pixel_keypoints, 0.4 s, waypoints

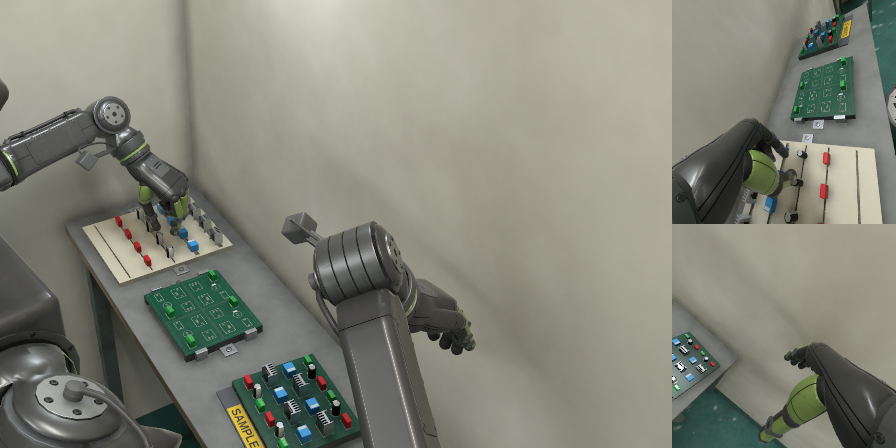R 74 148 873, -6 80 59, 73 -37 57, 96, tips 15 -12 123, 21 106 124, 4 106 125, -13 107 122, -28 104 102. L -313 5 1449, -6 81 58, -95 -22 22, 9, tips 15 -30 124, 15 -64 126, 6 -43 74, -10 -40 66, -22 -39 60. Base. Camera 940, 6 -80 -59

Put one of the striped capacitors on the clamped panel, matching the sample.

R579574500529736500600663500 L318420514317499513329502515t501500500i500500500m500500500r500500500l500500500 B500500500
